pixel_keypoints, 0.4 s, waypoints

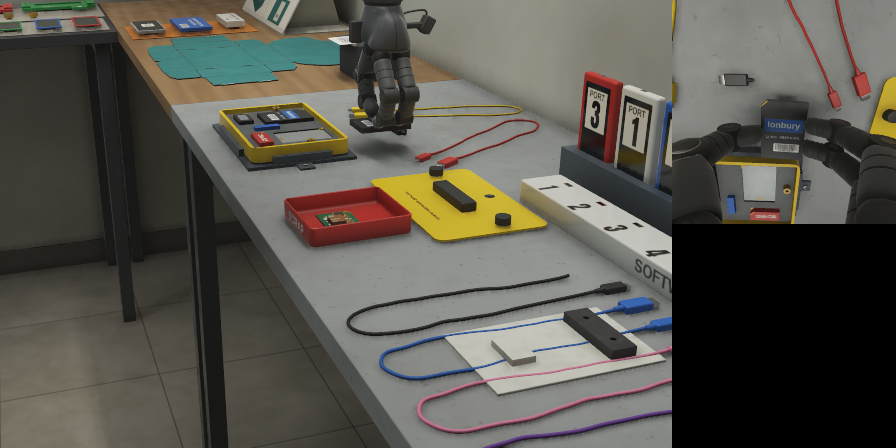R 68 -158 1411, 0 93 37, 32 35 -88, 46, tips 0 -36 161, 15 33 160, -15 32 161. Base. Camera 1278, -1 -93 -37

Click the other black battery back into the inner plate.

R494207493489321488499332497t500519491i500485495m500485494 B500500500
